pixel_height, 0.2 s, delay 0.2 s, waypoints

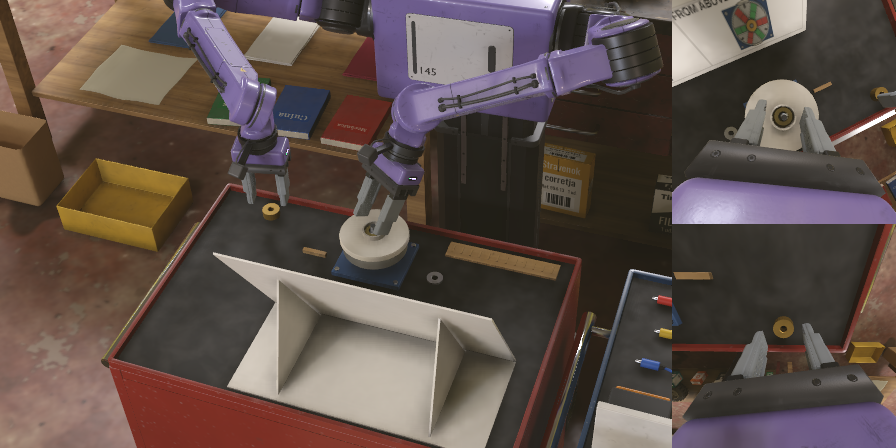R -233 1354 1520, 0 100 0, -98 0 19, 51. L -42 1296 1381, -41 87 -27, -55 0 83, 49. Base. Camera 1403, -6 69 73, 100 8 0

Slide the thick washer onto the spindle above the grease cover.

R267194049 L414227116501486500495 B500500501
